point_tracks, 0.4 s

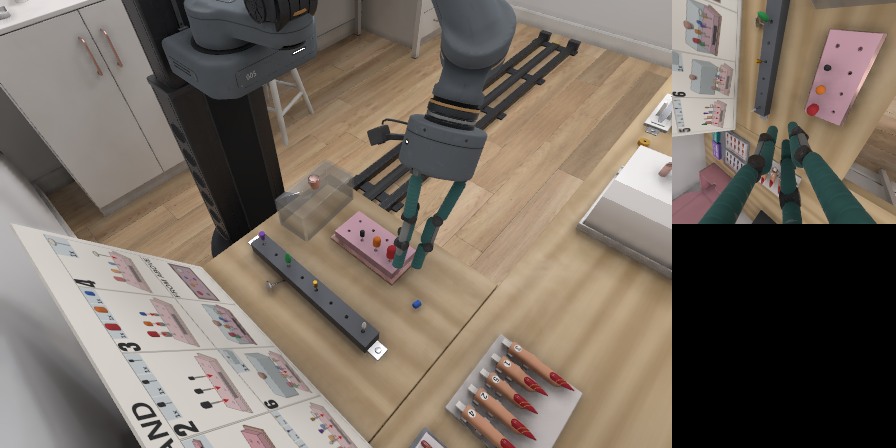R 105 48 574, -19 89 42, -24 -46 86, 20. Base. Camera 577, -4 -63 -78
0: (429.5, 179.9, 0.524)
1: (411.0, 262.5, 0.557)
2: (400.3, 248.2, 0.591)
base: (0.000, 0.000, 0.000)

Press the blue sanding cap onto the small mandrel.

0: (429.9, 204.3, 0.485)
1: (416.1, 279.8, 0.548)
2: (408.6, 259.4, 0.578)
